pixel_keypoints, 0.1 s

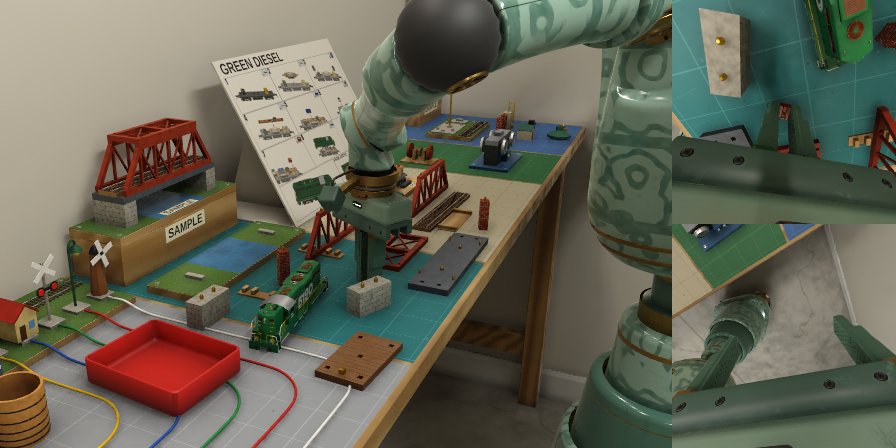R 578 -397 1457, 0 94 35, 64 -26 72, 110. L 46 69 990, -1 93 36, -61 -29 73, 12. Base. Camera 421, 0 -94 -34

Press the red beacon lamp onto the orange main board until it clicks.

R791126500 L535450500528571496537577505 B500500500
